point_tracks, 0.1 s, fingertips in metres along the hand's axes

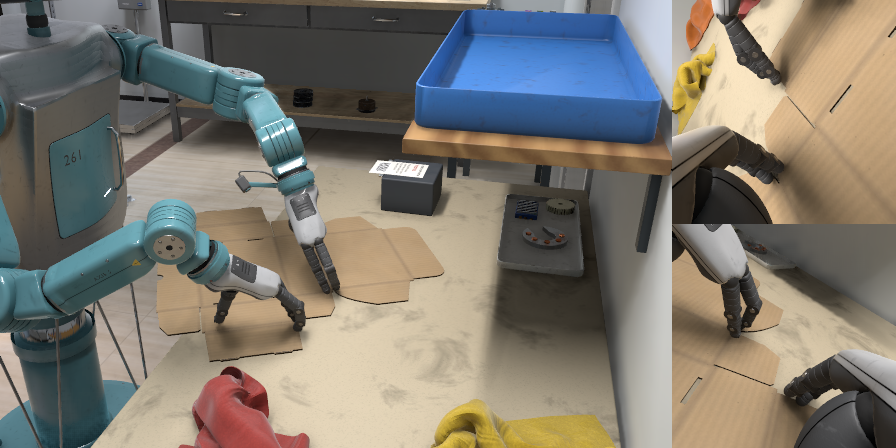R -120 145 1090, -2 73 68, 100 3 0, 96, tips 15 -12 123, 21 106 124, 4 109 125. L -30 71 1229, 24 74 63, -30 -56 77, 96, tips 15 12 123, 21 -106 124, 4 -106 125. Base. Camera 621, -1 -90 -43
0: (252.4, 263.2, 1.008)
1: (219.1, 316.0, 1.090)
2: (294.5, 318.0, 1.090)
3 thumb: (0.015, -0.012, 0.123)
4 index: (0.021, 0.106, 0.124)
5 middle: (0.004, 0.109, 0.125)
10: (299.1, 212.2, 1.154)
11: (308.7, 244.5, 1.274)
12: (327.7, 284.9, 1.185)
13 thumb: (0.015, 0.012, 0.123)
14 index: (0.021, -0.106, 0.124)
15 middle: (0.004, -0.106, 0.125)
base: (0.000, 0.000, 0.000)

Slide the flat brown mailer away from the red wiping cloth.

0: (241.5, 259.4, 1.021)
1: (213.1, 308.3, 1.111)
2: (285.7, 316.2, 1.098)
4 index: (0.021, 0.105, 0.124)
5 middle: (0.004, 0.105, 0.126)
10: (299.3, 213.6, 1.154)
11: (308.7, 245.1, 1.275)
12: (327.7, 286.0, 1.186)
13 thumb: (0.016, 0.012, 0.123)
15 middle: (0.004, -0.107, 0.125)
